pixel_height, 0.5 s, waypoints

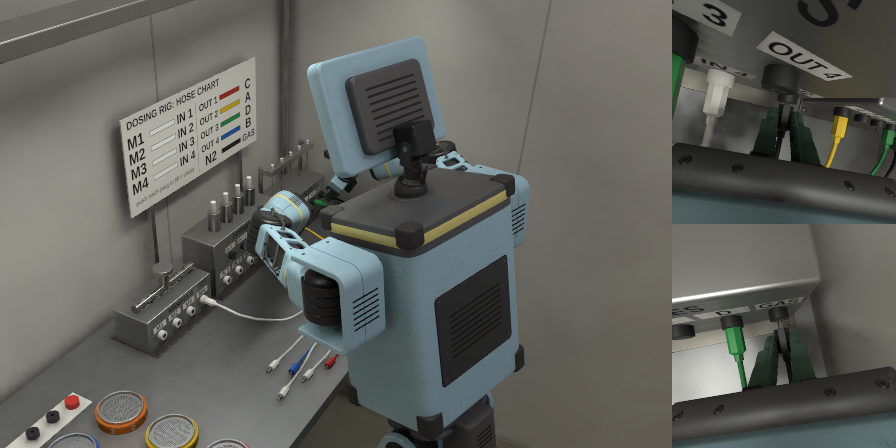R 33 1149 2092, -34 85 40, 46 -22 86, 15. L -113 1160 1836, -24 80 55, 42 -42 80, 15. Base. Camera 1218, 2 51 86, 100 -4 0

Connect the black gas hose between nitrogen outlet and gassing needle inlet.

R324193069500500501485 L274236057503500503485 B500500499
